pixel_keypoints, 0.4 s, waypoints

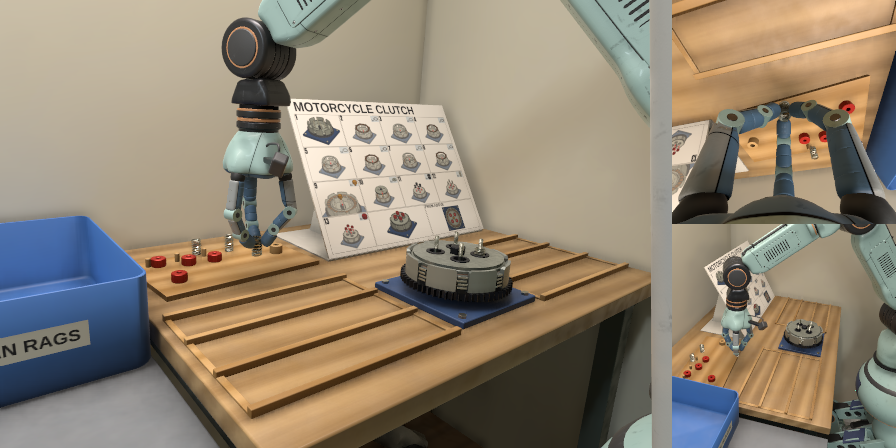R -113 18 687, -5 97 24, -99 -7 7, 11, tips 0 -13 146, 13 8 146, -11 6 146. Base. Camera 258, 4 -97 -24

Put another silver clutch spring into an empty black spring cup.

R497370466500501469486501463t500504499i496497498m504497498 B500500500
